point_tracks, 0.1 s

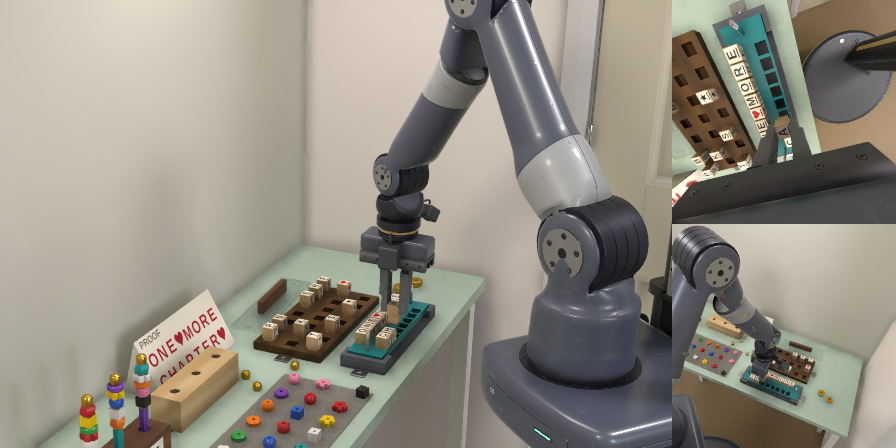R 95 131 1813, -2 94 34, 92 16 -37, 19. Base. Camera 836, 2 -94 -35
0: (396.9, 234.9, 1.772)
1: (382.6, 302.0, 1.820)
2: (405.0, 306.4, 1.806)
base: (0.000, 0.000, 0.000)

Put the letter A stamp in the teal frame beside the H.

0: (396.4, 237.3, 1.774)
1: (387.5, 305.3, 1.819)
2: (399.0, 307.6, 1.811)
